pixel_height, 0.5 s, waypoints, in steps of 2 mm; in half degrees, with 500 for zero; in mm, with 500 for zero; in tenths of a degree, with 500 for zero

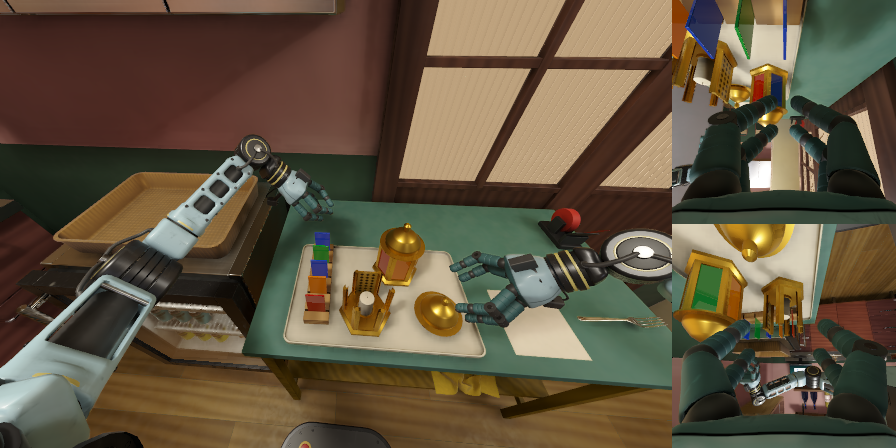R 247 394 220, -69 71 17, -24 0 -97, 69, tips 19 -43 131, 19 43 131, -19 43 131, -19 -43 131. L -32 392 457, 69 72 -3, 4 0 100, 12, tips 19 14 131, 19 -14 131, -19 -14 131, -19 14 131. Base. Camera 1410, 0 70 72, 100 0 0

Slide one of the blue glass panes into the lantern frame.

R463290508500500500501t500500500i500501500m500501500r500500500 L324223484t500500500i500500500m500500500r500500500
